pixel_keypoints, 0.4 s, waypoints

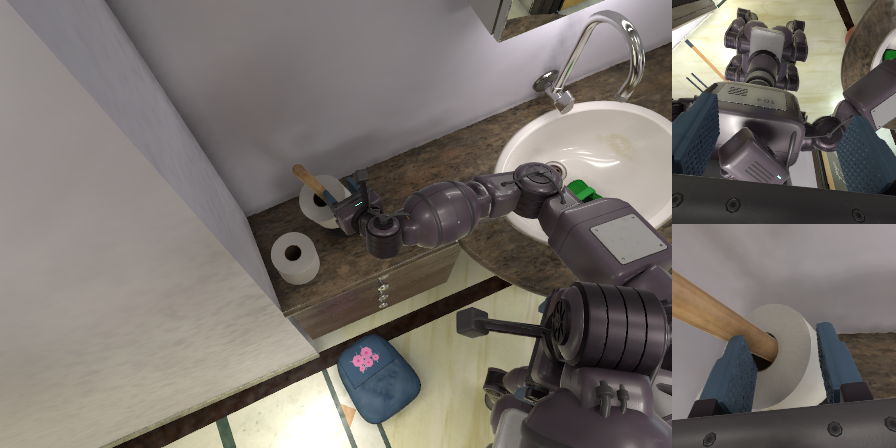R 10 -69 1139, -49 -55 68, 84 -50 21, 49. L 241 149 588, 8 36 93, 38 -87 31, 94. Camera 1296, -8 -36 -93

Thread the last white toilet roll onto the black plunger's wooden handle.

R501551510467510517495493514 L744668501719624501694765501
